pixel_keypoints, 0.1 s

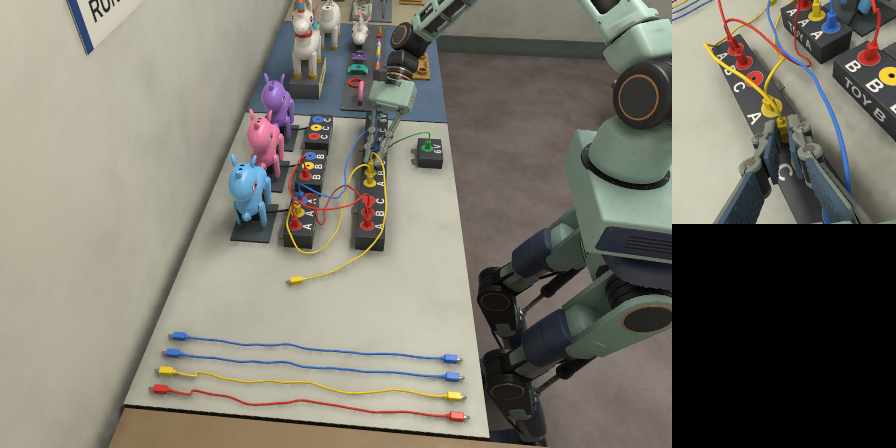R 88 -156 1129, -29 96 2, -92 -29 28, 11. Base. Camera 749, 1 -72 -70

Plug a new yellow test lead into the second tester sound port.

R551332507540406509531403506 B500500500
